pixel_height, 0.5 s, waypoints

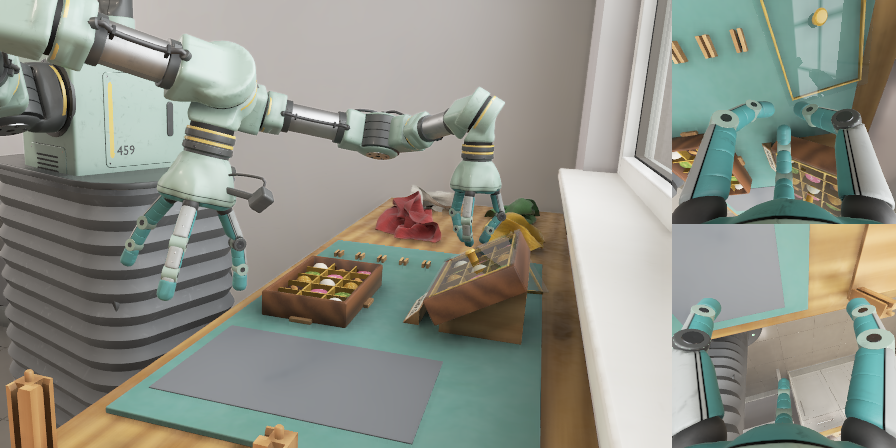R -181 233 716, -20 97 -13, -81 -24 -54, 142, tips 0 -82 147, 71 41 147, -71 41 147. L 275 279 1157, 2 100 -2, 100 -2 5, 27, tips 0 21 146, 18 -11 146, -18 -11 147. Base. Camera 384, 1 22 97, 100 -4 0

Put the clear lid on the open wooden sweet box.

R179273151t500500500i500500500m500500500 L503248066502471503499t500499500i500500500m500500500 B500500500
